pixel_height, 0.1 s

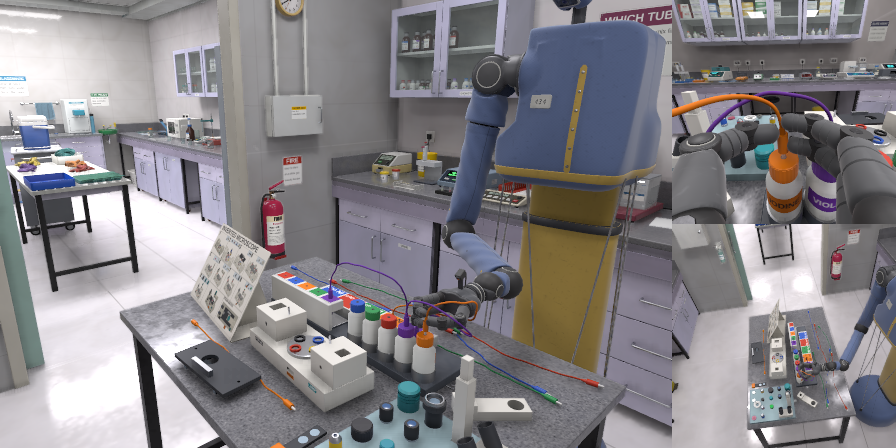R 203 515 989, -77 5 -64, -63 8 77, 5, tips 0 -17 158, 15 6 161, -15 14 161. Base. Camera 690, 0 27 96, 100 1 0

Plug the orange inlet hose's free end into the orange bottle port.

R424322170500500500495t500510495i500491495m500491495 B500500500
